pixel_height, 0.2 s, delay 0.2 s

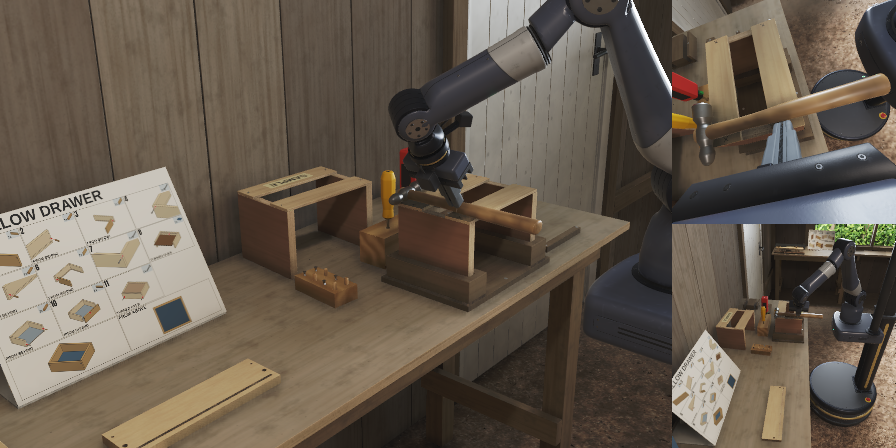R 201 506 1418, 38 82 42, 74 0 -68, 2. Base. Camera 714, -1 36 93, 100 3 0

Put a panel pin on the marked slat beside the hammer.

R455201203497500497498 B500500500
